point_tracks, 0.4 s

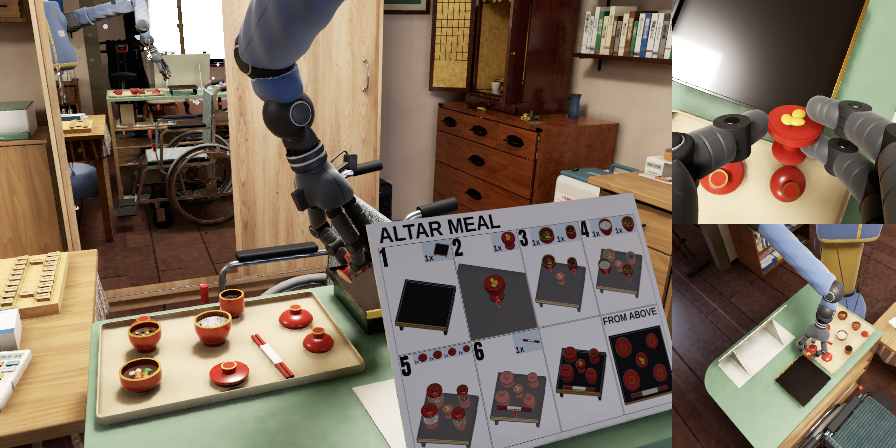R 24 55 980, 36 83 42, 60 15 -79, 25, tips 0 -23 176, 15 27 178, -15 24 178. Base. Camera 502, 0 -95 -33
0: (323.0, 194.8, 0.930)
1: (341.1, 253.6, 0.998)
2: (357.8, 258.8, 0.963)
3: (0.000, -0.023, 0.176)
4: (0.015, 0.027, 0.178)
5: (-0.015, 0.024, 0.178)
base: (0.000, 0.000, 0.000)

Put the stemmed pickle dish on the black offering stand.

0: (342.5, 199.4, 0.976)
1: (374.7, 244.0, 1.049)
2: (383.9, 248.8, 1.023)
3: (0.000, -0.017, 0.174)
4: (0.015, 0.021, 0.177)
5: (-0.015, 0.019, 0.176)
